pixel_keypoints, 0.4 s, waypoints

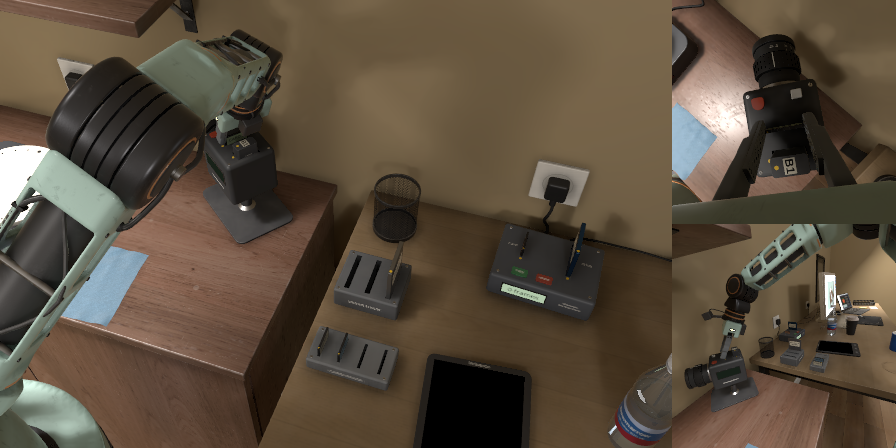R -177 -156 1151, -23 31 92, 84 -41 35, 41. Camera 912, -1 -67 -74

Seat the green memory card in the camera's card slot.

R404317501380377499416356502
